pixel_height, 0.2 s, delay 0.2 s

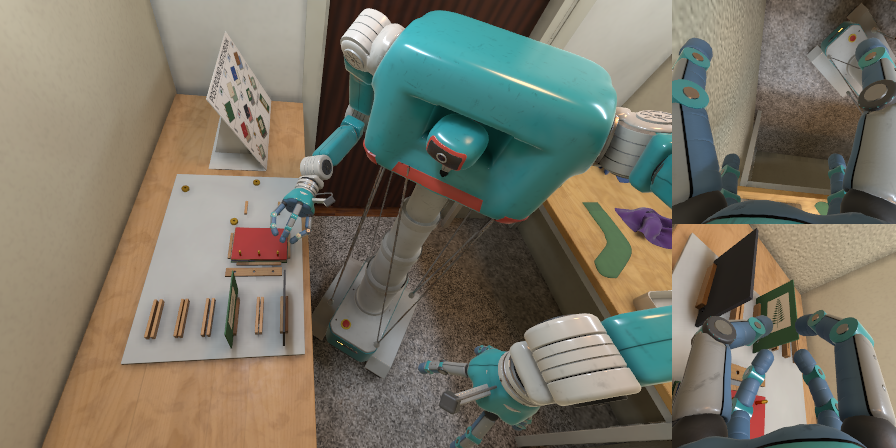R -39 639 434, -31 20 -93, -93 -26 25, 29, tips 0 -21 123, 21 0 123, 0 21 123, -22 0 123. L 268 495 75, 0 100 0, -87 0 49, 126, tips 0 73 123, 73 0 123, 0 -73 123, -73 0 123. Base. Camera 793, 11 79 60, 99 -13 0

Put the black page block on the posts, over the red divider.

R284249152519477519501t500501499i500500500m500500500r500500500 B500500500
